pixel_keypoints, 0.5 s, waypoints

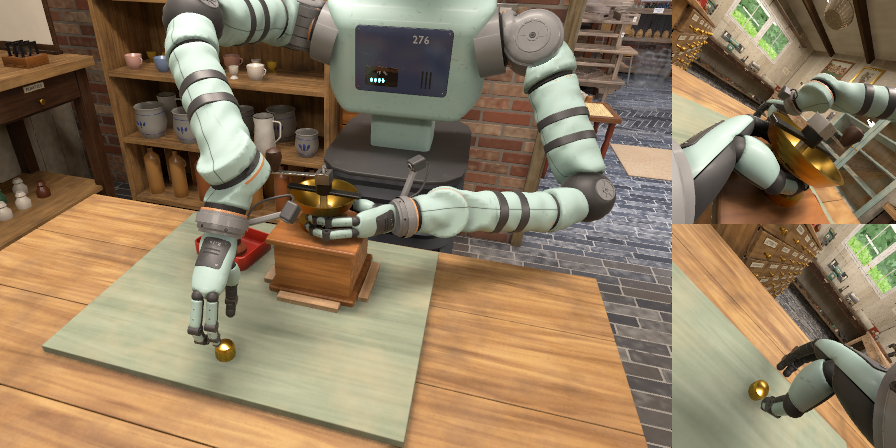R -148 128 606, -2 86 51, -27 49 -83, 40, tips 12 13 105, 19 65 106, 5 65 106. L -24 -19 729, -93 -19 31, 36 -46 81, 50, tips 13 -9 105, 17 -69 105, 4 -74 105. Base. Camera 488, 2 -86 -51

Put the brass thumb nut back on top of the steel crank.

R376546513395638507376681514t500501500i501499500m500499500 L559502500490469492477491509t500493499i502503500m499505500 B500500500
